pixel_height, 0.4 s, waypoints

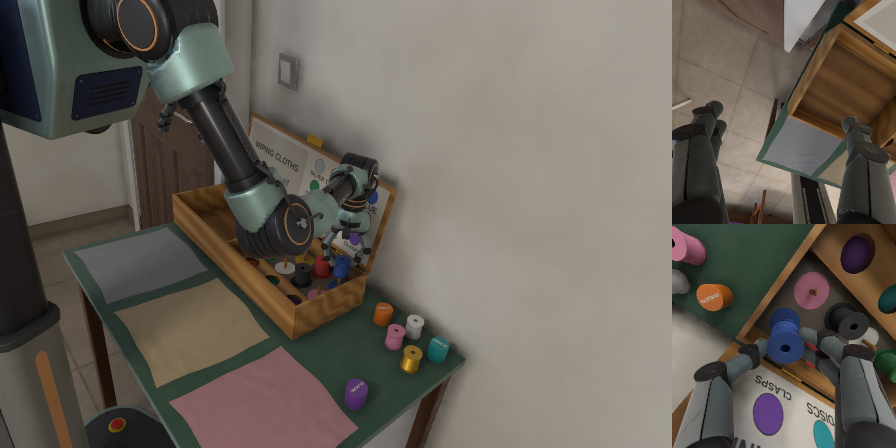R 97 607 882, 0 100 0, -99 0 11, 31, tips 0 -24 145, 12 24 146, -12 24 146. L -387 478 1246, 0 100 0, 91 0 -42, 126, tips 0 75 145, 12 -74 147, -12 -74 147. Base. Camera 736, 6 50 86, 99 -13 0

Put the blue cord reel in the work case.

R342263118500500500485t500511497i500493498m500490497 L182133258 B500500500
